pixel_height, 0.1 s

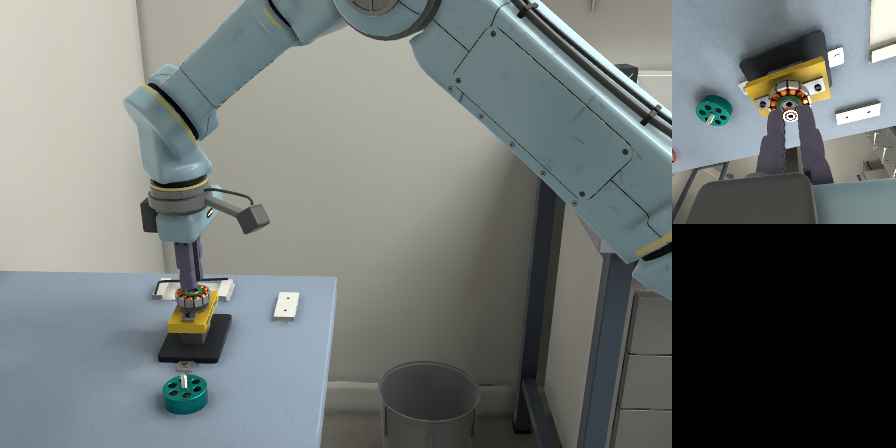R -173 413 807, 2 100 -1, 19 0 98, 11. Base. Camera 502, 0 40 92, 100 1 0

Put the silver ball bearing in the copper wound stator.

R188278085498499488489 B500500500
